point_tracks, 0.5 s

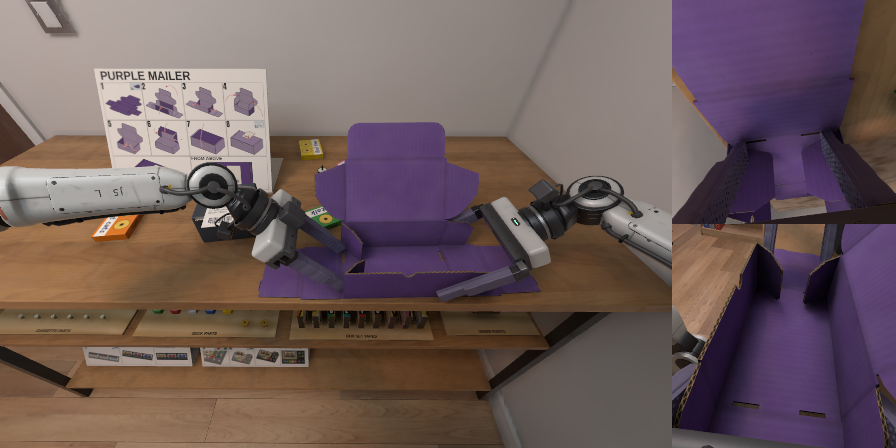R 190 77 503, -82 44 38, -2 -68 73, 126. L 5 76 497, 70 51 50, -3 -68 73, 78. Base. Head 6 43. Camera 418, 0 -73 -68
0: (497.9, 236.7, 0.458)
1: (445.4, 295.7, 0.450)
2: (422.6, 235.5, 0.557)
10: (288.0, 231.8, 0.438)
11: (336.6, 243.9, 0.534)
12: (338.2, 284.6, 0.461)
base: (0.000, 0.000, 0.000)
head: (0.101, 0.749)

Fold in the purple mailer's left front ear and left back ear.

0: (495.6, 237.1, 0.457)
1: (442.7, 295.4, 0.450)
2: (420.7, 236.0, 0.555)
10: (295.6, 232.3, 0.438)
11: (343.0, 242.8, 0.536)
12: (345.9, 286.6, 0.459)
